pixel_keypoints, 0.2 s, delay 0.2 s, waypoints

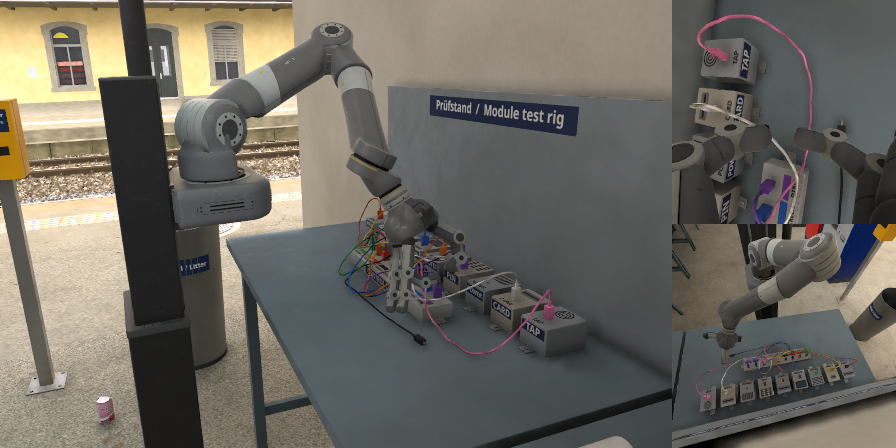R 220 108 1086, 54 84 0, -81 52 -26, 21, tips 0 -24 157, 30 121 161, 0 20 159, -30 122 160. Base. Camera 554, -3 -96 -28

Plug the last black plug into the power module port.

R566517529599592507582601494t500501500i500504496m500502501r500501499 B501500500
